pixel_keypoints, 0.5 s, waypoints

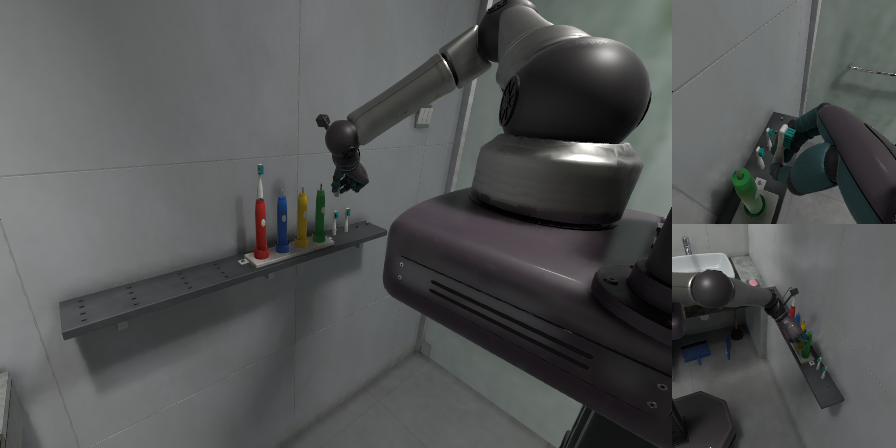R 8 -102 899, -41 57 71, 75 -23 62, 6, tips 15 36 124, 24 57 125, 7 56 126, -10 43 56, -22 41 51. Base. Camera 415, 6 -93 -37

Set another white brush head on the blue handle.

R477374404460428418465427412t500507498i499496499m499496498r500500500l501500501 B500500500
